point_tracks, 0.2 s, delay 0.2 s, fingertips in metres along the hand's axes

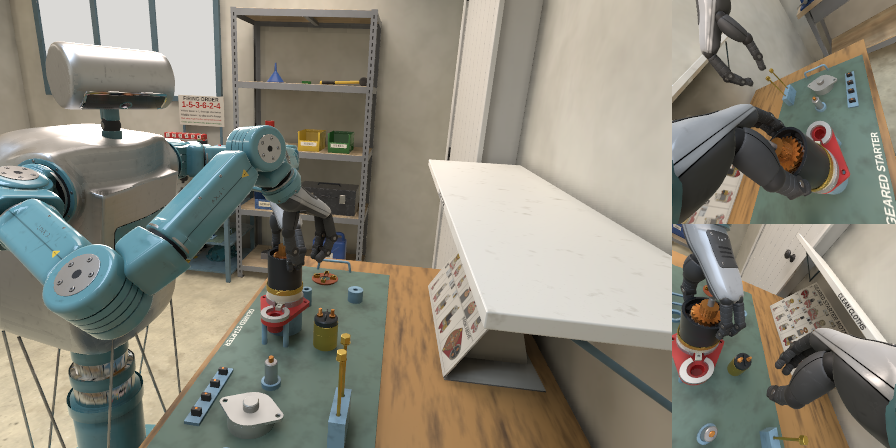R -52 56 755, -5 96 29, 81 -14 57, 27, tips 15 26 124, 23 68 126, 7 68 125. L -112 73 927, -5 95 29, -52 -28 81, 76, tips 15 -1 124, 24 -92 125, 6 -92 125. Base. Camera 1327, 4 -95 -30
0: (307.7, 188.7, 0.719)
1: (294.4, 257.0, 0.741)
2: (316.9, 252.3, 0.768)
3 thumb: (0.015, 0.026, 0.124)
4 index: (0.023, 0.068, 0.126)
5 middle: (0.007, 0.068, 0.125)
10: (285.0, 203.3, 0.892)
11: (275.3, 249.2, 0.966)
12: (293.6, 264.1, 0.888)
13 thumb: (0.015, -0.001, 0.124)
14 index: (0.024, -0.092, 0.125)
15 middle: (0.006, -0.092, 0.125)
base: (0.000, 0.000, 0.000)

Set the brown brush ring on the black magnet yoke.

0: (306.2, 187.1, 0.719)
1: (292.9, 255.5, 0.740)
2: (315.7, 250.7, 0.768)
4 index: (0.023, 0.069, 0.126)
10: (285.0, 201.2, 0.891)
11: (274.8, 246.8, 0.967)
12: (294.3, 262.5, 0.885)
13 thumb: (0.015, 0.002, 0.124)
14 index: (0.024, -0.095, 0.125)
15 middle: (0.006, -0.095, 0.125)
